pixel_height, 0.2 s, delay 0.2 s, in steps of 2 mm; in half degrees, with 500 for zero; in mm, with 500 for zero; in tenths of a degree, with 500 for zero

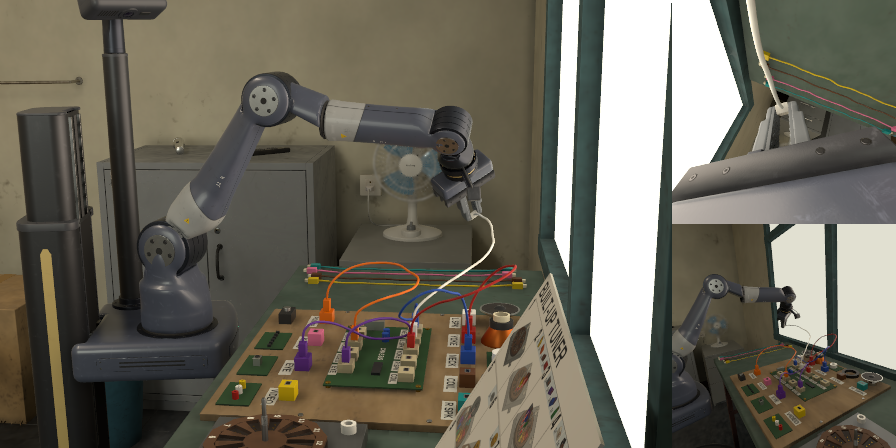R 259 348 1670, 26 77 58, -84 48 -25, 15. Base. Camera 1317, 0 22 98, 100 2 0

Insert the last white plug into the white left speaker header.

R467202500452471461485
